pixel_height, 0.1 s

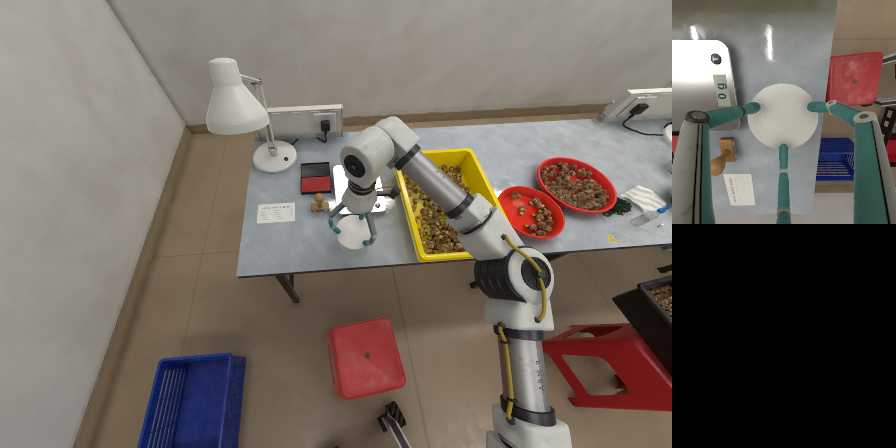R 55 619 336, 0 100 0, -43 0 -90, 82, tips 0 -48 200, 41 23 199, -41 23 199. Base. Camera 695, 0 87 50, 100 0 0

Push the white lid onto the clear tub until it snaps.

R354231062500500500499t500501500i499500500m500501500 B500500500
